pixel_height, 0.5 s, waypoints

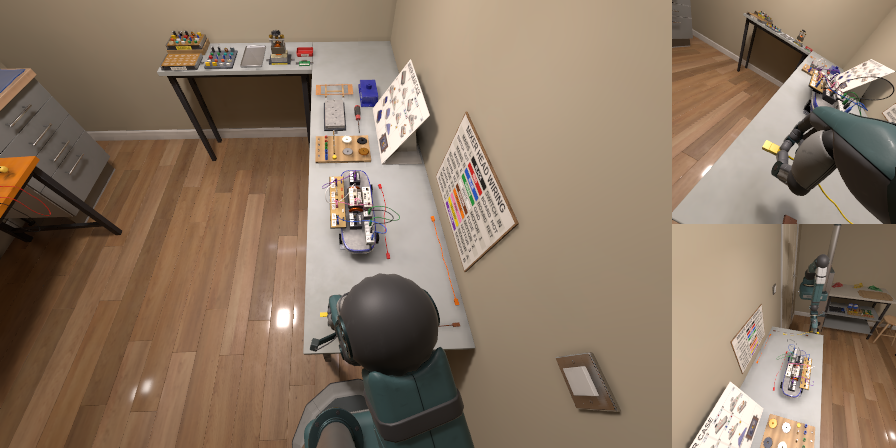R -18 841 197, -25 97 0, 1 0 100, 0, tips 18 40 106, 19 53 107, 7 45 63. Base. Head 82 58. Camera 930, 0 85 53, 100 0 0

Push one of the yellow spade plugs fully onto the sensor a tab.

R337304201500506500500t502518488i504484488m500500500 B500500500
